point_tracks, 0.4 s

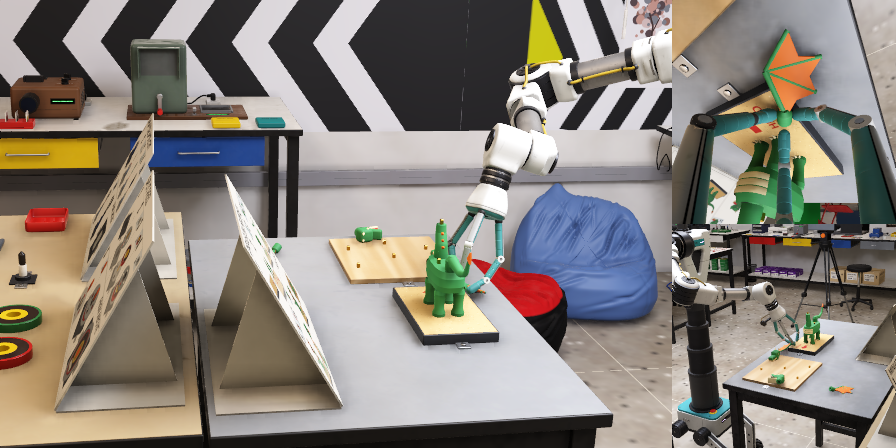R 247 119 1940, -31 95 -8, 64 15 -75, 21, tips 0 -16 200, 15 9 200, -15 9 199. Base. Camera 709, 3 -96 -29
0: (479.6, 226.0, 1.950)
1: (453.5, 281.9, 1.955)
2: (468.8, 286.0, 1.925)
3: (0.000, -0.016, 0.200)
4: (0.015, 0.009, 0.200)
5: (-0.015, 0.009, 0.199)
base: (0.000, 0.000, 0.000)

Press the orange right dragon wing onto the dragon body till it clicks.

0: (479.6, 226.0, 1.950)
1: (457.4, 282.9, 1.947)
2: (464.9, 284.9, 1.932)
3: (0.000, -0.009, 0.197)
4: (0.007, 0.004, 0.196)
5: (-0.007, 0.004, 0.196)
